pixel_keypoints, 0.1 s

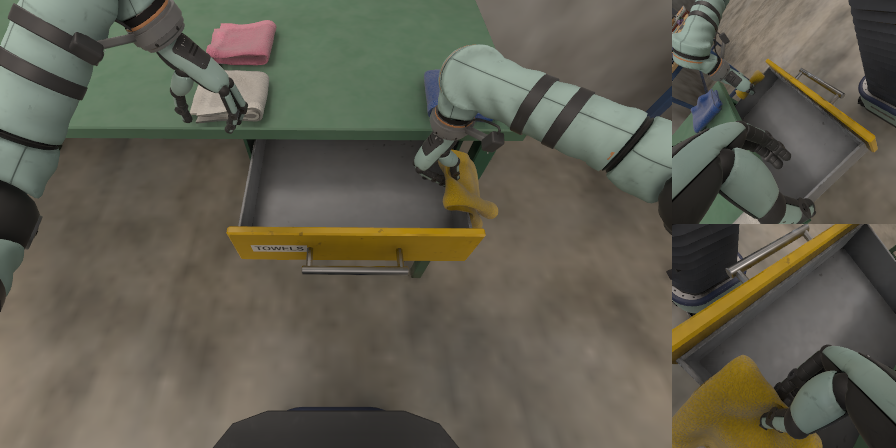R 200 -81 601, 57 43 70, -82 30 49, 6, tips 12 22 105, 18 40 105, 4 41 105. L -186 -152 477, -26 50 83, -97 -14 -22, 45, tips 13 -11 104, 18 -69 106, 3 -69 105. Base. Head 0 45. Camera 1253, 0 -52 -86

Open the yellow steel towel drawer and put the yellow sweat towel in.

R577376505608431506598437501t505537484i497481490m501489493 L366226500351337501394351499t500500500i500500500m500501500 B500500500 E500501
